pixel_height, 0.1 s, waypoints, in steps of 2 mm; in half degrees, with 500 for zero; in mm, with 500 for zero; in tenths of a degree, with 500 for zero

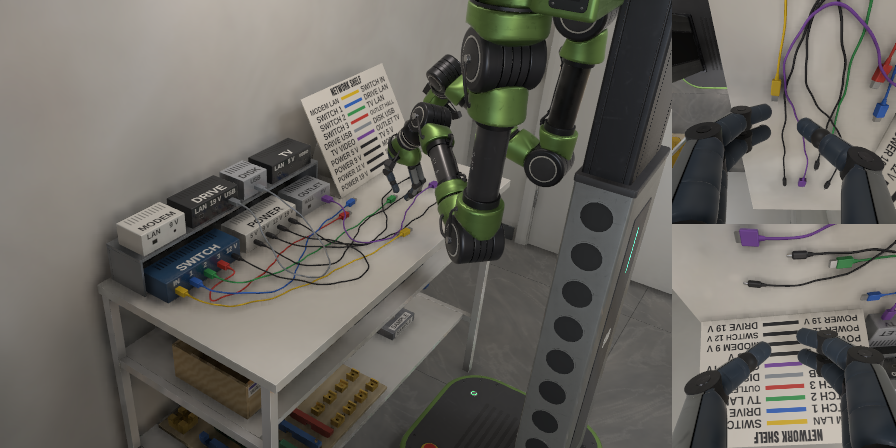R 259 792 1865, -36 90 26, -58 1 -82, 25, tips 0 -21 146, 12 20 146, -12 21 147. L 198 854 1600, 6 99 8, -77 -1 64, 24, tips 0 21 145, 12 -20 147, -12 -20 147. Base. Camera 1764, 2 51 86, 100 -3 0

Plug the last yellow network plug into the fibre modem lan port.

R418127485499500500501t500500500i500501500m500500500 L403189455500500501499t500500500i500499500m500499500 B501513501
